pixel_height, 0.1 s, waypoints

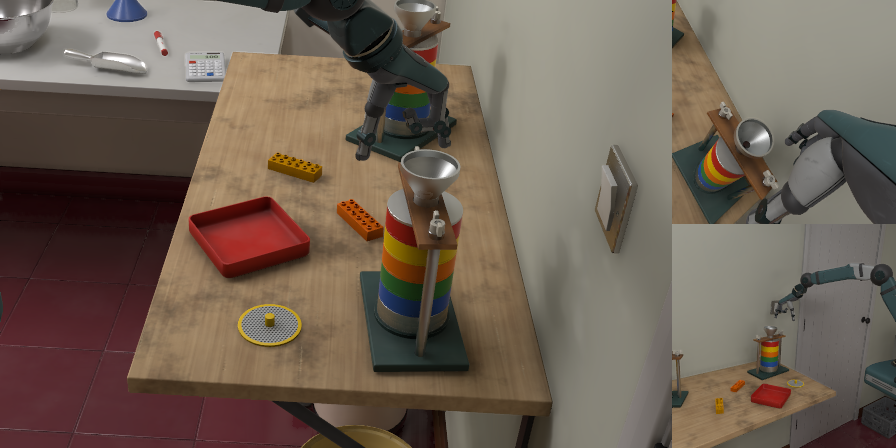R 107 493 916, -1 100 0, 93 1 37, 63, tips 15 -6 124, 16 100 125, 6 44 74. Base. Camera 815, 3 55 83, 100 -5 0

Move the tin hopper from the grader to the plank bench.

R427126319500495499501t500500500i500500500m500500500 B500500500
